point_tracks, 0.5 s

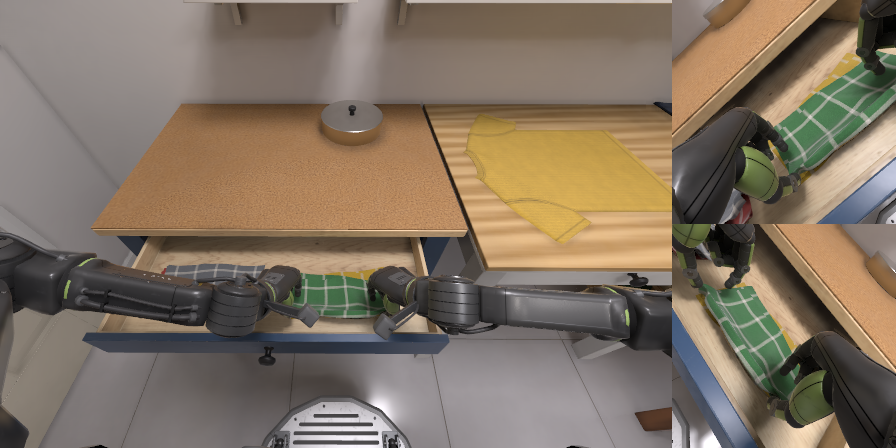R 92 175 597, -7 67 74, -46 -68 57, 18, tips 15 24 124, 15 70 125, 7 43 73, -10 42 64, -22 39 60. L -90 169 604, 9 65 75, -21 75 -62, 18, tips 15 -24 124, 15 -70 125, 6 -44 74, -10 -41 65, -21 -39 59. Base. Head 0 50. Camera 1308, 0 -64 -77
0: (390.1, 274.5, 0.509)
1: (383.0, 312.2, 0.587)
2: (373.3, 297.2, 0.608)
3: (0.015, 0.024, 0.124)
4: (0.015, 0.070, 0.125)
5: (0.007, 0.043, 0.073)
6: (-0.010, 0.042, 0.064)
7: (-0.022, 0.039, 0.060)
10: (280.4, 272.4, 0.513)
11: (290.6, 309.4, 0.592)
12: (296.0, 293.1, 0.616)
13: (0.015, -0.024, 0.124)
14: (0.015, -0.070, 0.125)
15: (0.006, -0.044, 0.074)
16: (-0.010, -0.041, 0.065)
17: (-0.021, -0.039, 0.059)
base: (0.000, 0.000, 0.000)
head: (0.001, 0.873)

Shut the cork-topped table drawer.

0: (392.6, 266.4, 0.488)
1: (384.8, 306.5, 0.565)
2: (374.8, 291.3, 0.587)
5: (0.006, 0.044, 0.074)
6: (-0.010, 0.041, 0.065)
7: (-0.021, 0.040, 0.059)
10: (278.2, 264.6, 0.491)
11: (289.2, 303.8, 0.570)
12: (294.7, 287.5, 0.593)
14: (0.014, -0.070, 0.125)
16: (-0.010, -0.041, 0.066)
17: (-0.021, -0.039, 0.060)
